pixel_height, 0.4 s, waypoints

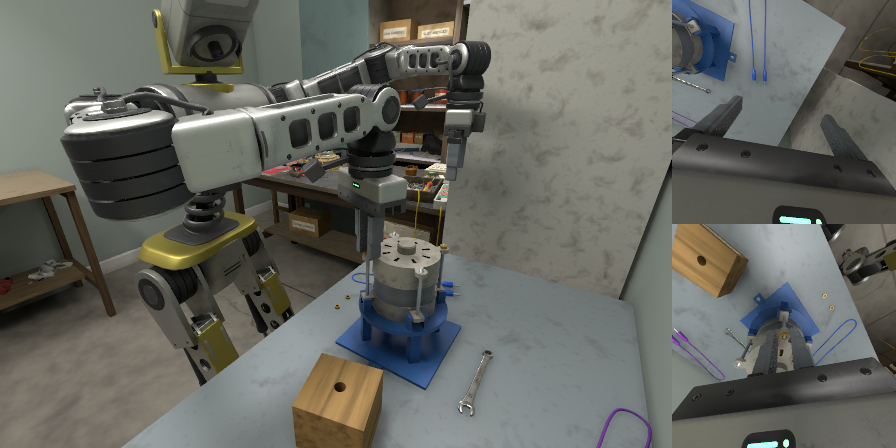R 47 238 466, 0 100 0, -50 0 87, 19. L 252 168 694, 0 100 0, 43 0 90, 110. Base. Camera 426, -1 39 92, 100 2 0

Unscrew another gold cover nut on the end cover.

R367246188500561500500 L454167259 B500500500
